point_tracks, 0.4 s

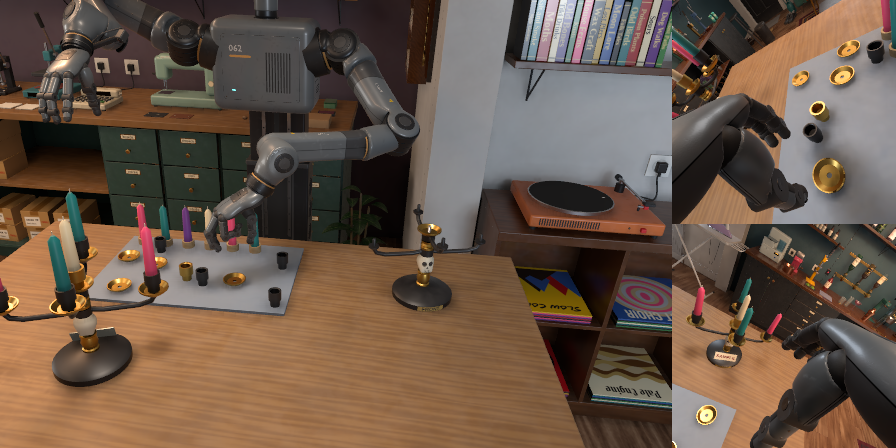R -544 -236 1120, 8 95 29, -18 30 -94, 96, tips 17 -13 122, 29 106 123, 6 107 125, -18 107 121. L -233 38 1195, -4 90 44, 92 -14 36, 58, tips 16 -9 123, 27 -84 125, 6 -84 125, -13 -40 66. Camera 1557, 3 -90 -44
0: (66.3, 52.8, 1.086)
1: (95.4, 109.3, 1.175)
2: (60.9, 114.8, 1.066)
3: (0.017, -0.013, 0.122)
4: (0.029, 0.106, 0.123)
5: (0.006, 0.107, 0.125)
6: (-0.018, 0.107, 0.121)
10: (229.8, 191.1, 1.142)
11: (249.5, 237.4, 1.209)
12: (215.1, 242.6, 1.181)
13: (0.016, -0.009, 0.123)
14: (0.027, -0.084, 0.125)
15: (0.006, -0.084, 0.125)
16: (-0.013, -0.040, 0.066)

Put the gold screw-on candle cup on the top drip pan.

0: (66.2, 52.8, 1.086)
1: (95.4, 109.3, 1.175)
2: (60.8, 114.8, 1.066)
10: (191.2, 199.9, 1.152)
11: (212.7, 245.2, 1.220)
12: (177.7, 250.7, 1.191)
